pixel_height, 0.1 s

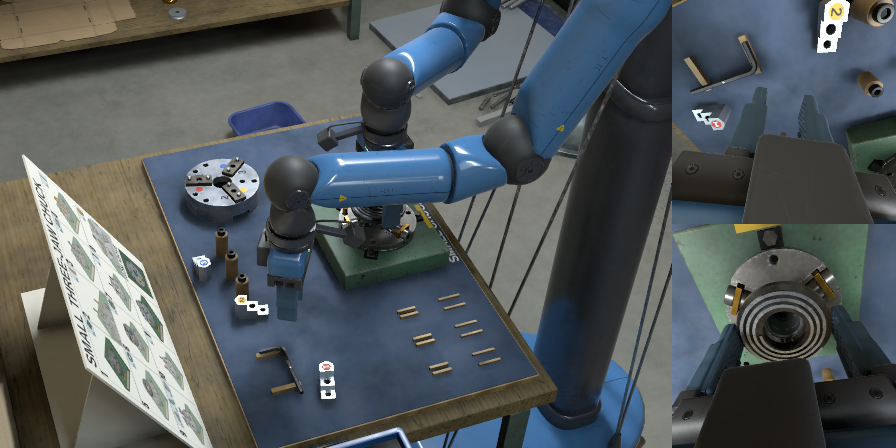R 109 1145 1356, 0 100 0, 37 0 -93, 88. L -24 1164 1144, 0 100 0, 16 0 99, 33. Base. Camera 1250, 2 66 75, 100 -4 0

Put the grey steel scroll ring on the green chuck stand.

R378200102500500500490 L289301086500500500500 B500500500
